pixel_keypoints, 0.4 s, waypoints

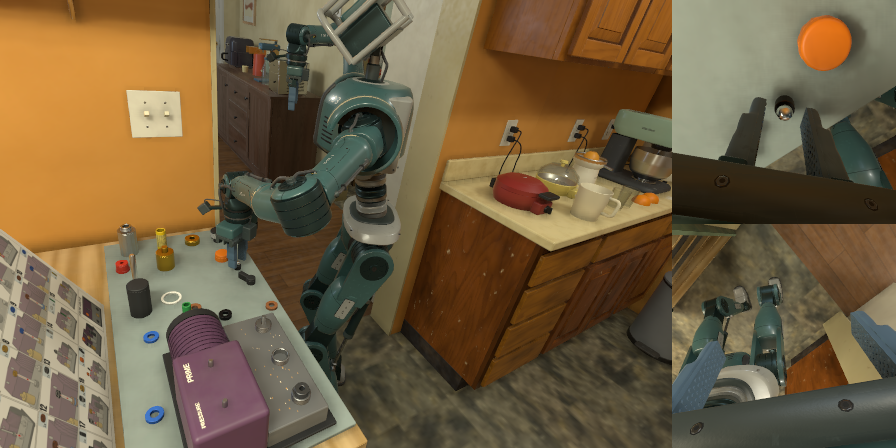R -146 -412 1266, -13 87 47, -2 -48 88, 110. L -254 91 957, -13 87 48, 37 -40 84, 32. Base. Camera 604, 13 -87 -47

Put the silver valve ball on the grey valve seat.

R459262500455324500458313500 L402492504405549493398556512 B500500500
